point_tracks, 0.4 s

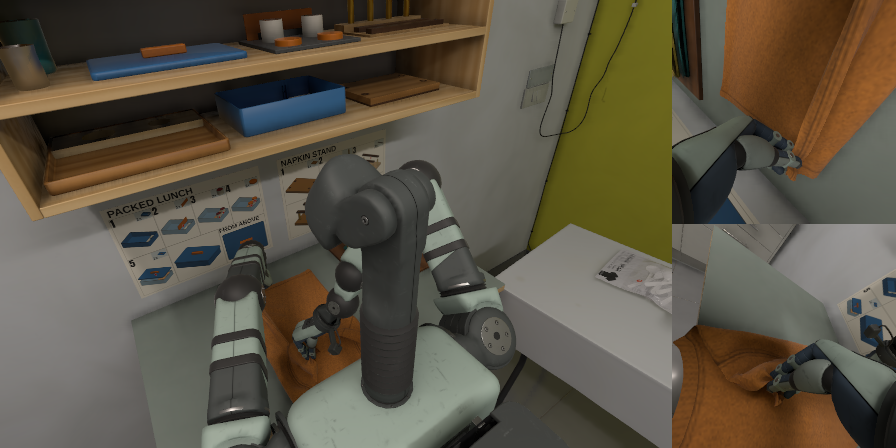R -63 315 886, 11 84 53, -97 -4 26, 0, tips 13 32 106, 18 45 106, 4 43 107, -11 38 103. L -256 205 1101, -62 61 50, -70 -13 -71, 0, tips 14 -32 106, 21 -44 106, 5 -43 108, -10 -38 102. Base. Camera 800, -6 -83 -55
0: (301.2, 318.3, 0.822)
1: (312.8, 353.6, 0.883)
2: (305.0, 352.5, 0.888)
3: (0.013, 0.032, 0.106)
4: (0.018, 0.045, 0.106)
5: (0.004, 0.043, 0.107)
6: (-0.011, 0.038, 0.103)
10: (271.3, 269.5, 1.041)
11: (247.3, 291.2, 1.094)
12: (253.0, 291.1, 1.108)
13: (0.014, -0.032, 0.106)
14: (0.021, -0.044, 0.106)
15: (0.005, -0.043, 0.108)
16: (-0.010, -0.038, 0.102)
base: (0.000, 0.000, 0.000)

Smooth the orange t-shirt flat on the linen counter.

0: (305.9, 321.0, 0.834)
1: (318.0, 355.7, 0.895)
2: (310.4, 354.5, 0.900)
3: (0.015, 0.056, 0.099)
4: (0.017, 0.035, 0.103)
5: (0.004, 0.035, 0.103)
6: (-0.011, 0.039, 0.102)
10: (272.2, 269.6, 1.043)
11: (248.2, 291.2, 1.096)
12: (253.9, 291.2, 1.110)
13: (0.015, -0.057, 0.098)
14: (0.017, -0.032, 0.101)
15: (0.004, -0.033, 0.103)
16: (-0.010, -0.038, 0.103)
